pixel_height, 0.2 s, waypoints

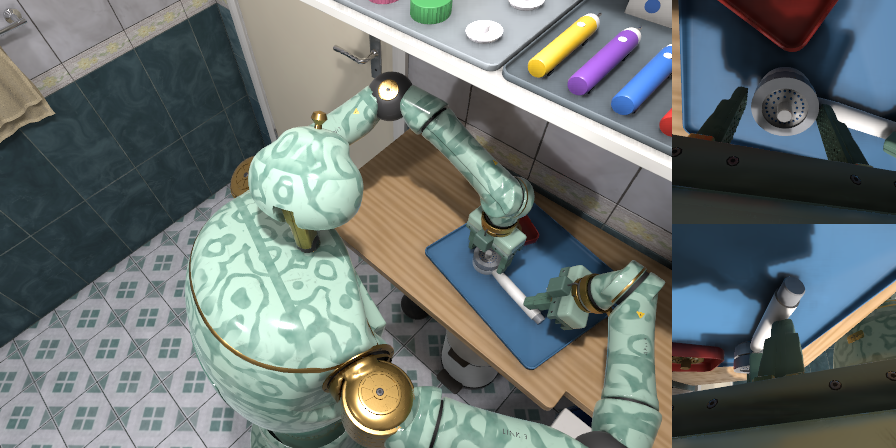R 302 888 399, -51 81 28, -47 1 -88, 0. L 236 887 516, -1 100 0, 59 1 -81, 72. Base. Camera 931, -9 81 58, 99 11 0

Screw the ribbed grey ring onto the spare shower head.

R530303038499500500500 L488254044500500500500 B500500500
